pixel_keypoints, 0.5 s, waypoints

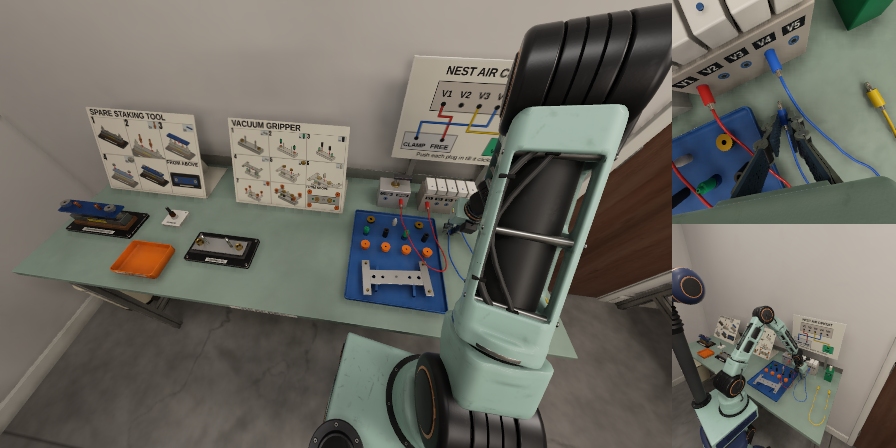R 395 21 774, 10 32 94, 95 25 -18, 13. Base. Camera 650, 0 -61 -79

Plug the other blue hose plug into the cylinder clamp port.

R630484478610502480617504483 B500500500
